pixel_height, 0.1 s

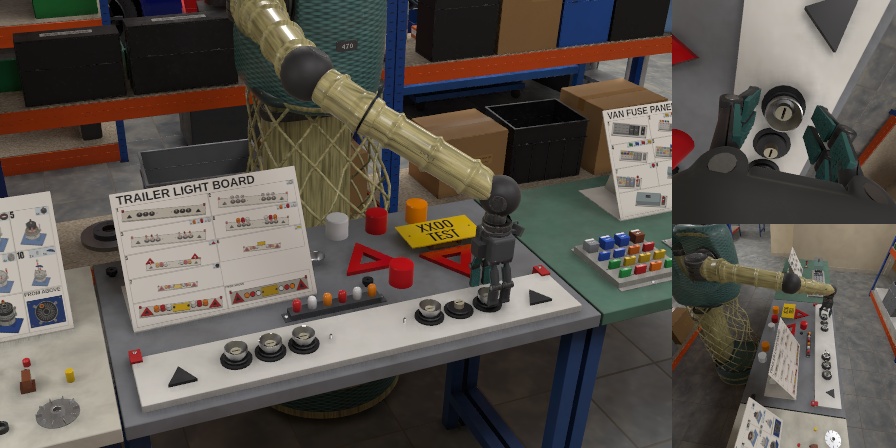R 347 996 1493, 0 100 0, 34 0 -94, 68. Base. Camera 1058, 0 49 87, 100 -1 0

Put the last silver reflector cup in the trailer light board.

R483277083501504501500
